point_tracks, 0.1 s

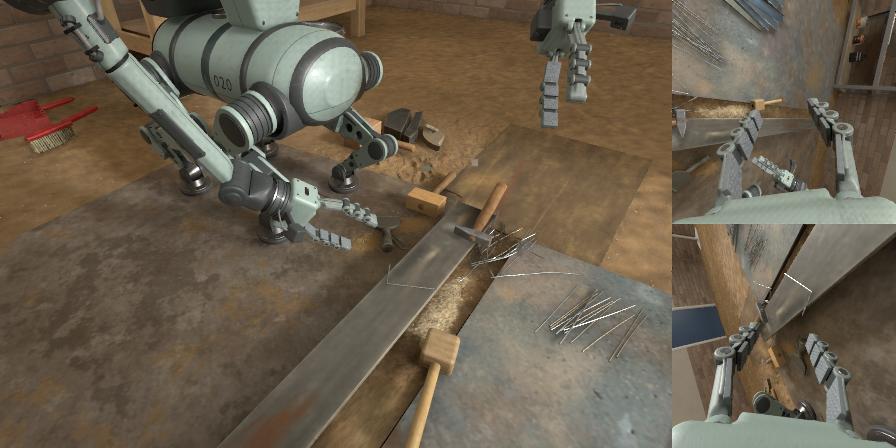R 37 14 746, 81 33 48, -58 57 59, 70. L 340 -179 587, -14 97 -19, -7 -20 -98, 70. Camera 644, -2 -78 -62
0: (300.8, 208.5, 0.689)
1: (369.3, 216.8, 0.719)
2: (340.8, 243.0, 0.772)
10: (563.5, 34.2, 0.609)
11: (576.8, 88.2, 0.543)
12: (547.1, 118.2, 0.631)

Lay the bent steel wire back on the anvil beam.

done
